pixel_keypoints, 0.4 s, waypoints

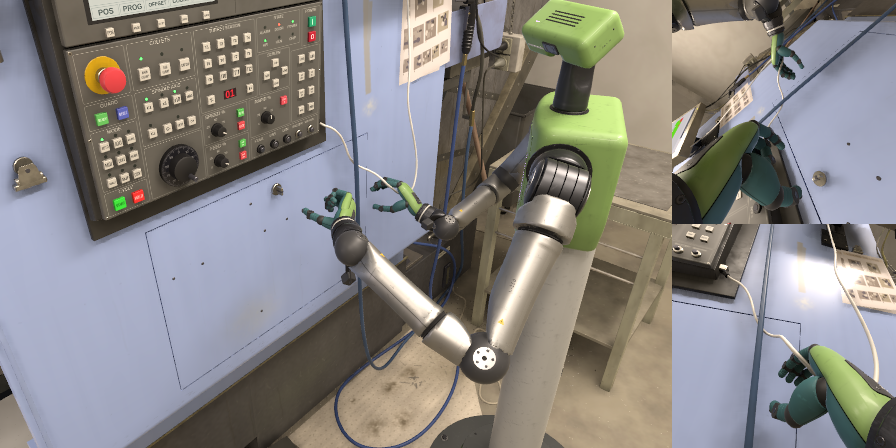R 118 -78 1614, -91 7 41, -10 -99 -4, 36, tips 15 21 125, 21 72 125, 4 72 126, -12 73 122, -27 75 109. L -42 -44 1311, -75 -34 57, -66 39 -64, 39, tips 15 -9 124, 15 -84 125, 7 -43 74, -10 -41 66, -22 -40 59. Camera 1069, -1 -86 -51

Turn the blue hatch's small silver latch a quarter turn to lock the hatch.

R584453494545475494543443494t500500500i500500500m500500500r500500500 L520496500472479498491464502t500500500i500499500m500500500r500500500l500500500
